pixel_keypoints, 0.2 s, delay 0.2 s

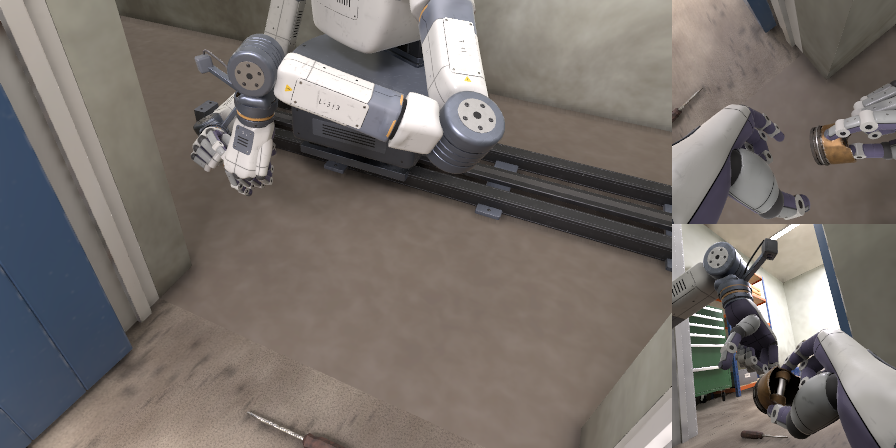R -189 -115 903, 64 64 -42, -40 -18 -90, 20, tips 12 22 123, 16 70 125, 6 45 63, -10 43 56, -22 42 51. L -140 -97 853, 19 24 95, 48 -87 13, 47, tips 15 -4 125, 15 -89 126, 6 -44 74, -10 -40 66, -21 -39 59. Base. Camera 746, 1 -74 -67

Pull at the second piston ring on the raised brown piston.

R372360493406418485398413500t508542482i505464484m500500500r500500500l501499501 L394355511428402504405437493t500500500i500500500m500500500l500500500 B500500500
